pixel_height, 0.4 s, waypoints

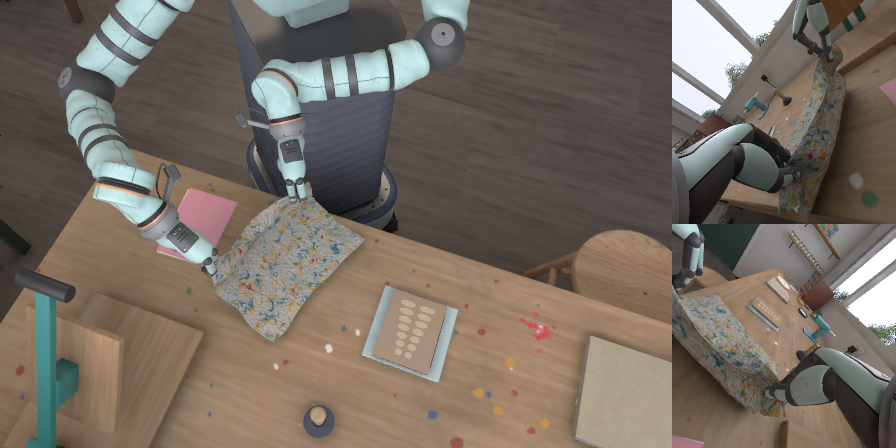R -206 867 367, 7 100 -5, 80 -9 -59, 0, tips 23 35 106, 14 42 105, 4 36 103. L -67 893 522, 6 98 -19, -28 20 94, 0, tips 16 -33 104, 18 -47 105, 3 -43 104. Camera 968, 1 89 46, 100 -1 0

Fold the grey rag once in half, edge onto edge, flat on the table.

R236288097507495510500t492521492i503487495m500500500 L312208072505484501500t498486494i499512495m500503499
